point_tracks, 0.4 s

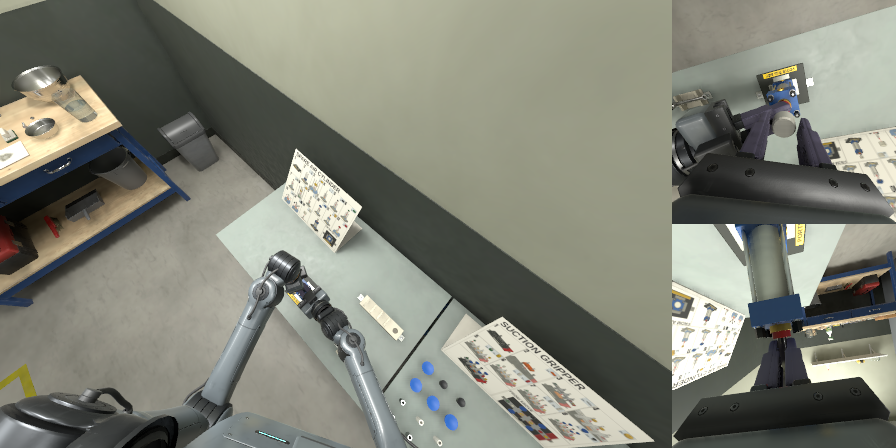R -135 228 831, -62 -40 67, -72 62 -30, 11. L -138 205 788, 0 44 90, -34 -84 41, 39. Base. Head 15 64. Camera 1032, 0 -44 -90
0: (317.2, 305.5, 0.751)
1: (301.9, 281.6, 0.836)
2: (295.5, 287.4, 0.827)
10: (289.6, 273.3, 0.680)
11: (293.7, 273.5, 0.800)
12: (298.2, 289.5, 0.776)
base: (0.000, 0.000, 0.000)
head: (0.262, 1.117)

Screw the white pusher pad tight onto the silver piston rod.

0: (317.3, 305.5, 0.751)
1: (300.8, 282.5, 0.834)
2: (296.7, 286.3, 0.828)
10: (289.9, 273.2, 0.680)
11: (288.4, 278.4, 0.792)
12: (303.6, 284.4, 0.783)
head: (0.264, 1.117)
